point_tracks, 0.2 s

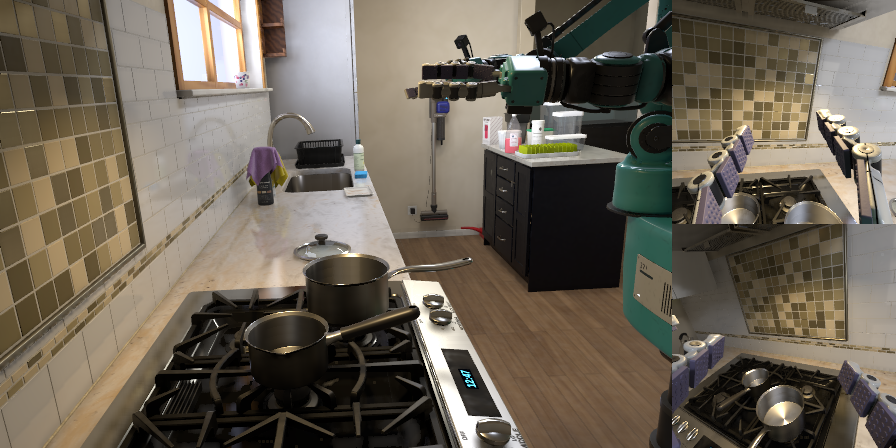R 194 -320 1122, -84 26 -47, -44 19 88, 116. L 146 -221 763, -98 -6 21, 20 -56 80, 72. Camera 497, -6 -96 -27
0: (459.6, 75.0, 1.178)
1: (439.7, 67.3, 1.062)
2: (404.2, 93.7, 1.182)
10: (511.7, 79.4, 0.739)
11: (431.2, 70.0, 0.800)
12: (428.2, 89.7, 0.726)

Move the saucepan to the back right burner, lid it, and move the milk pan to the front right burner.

0: (459.5, 75.3, 1.179)
1: (439.7, 67.4, 1.063)
2: (404.1, 93.7, 1.182)
10: (480.4, 105.7, 0.795)
11: (402.6, 106.3, 0.845)
12: (408.2, 125.3, 0.766)
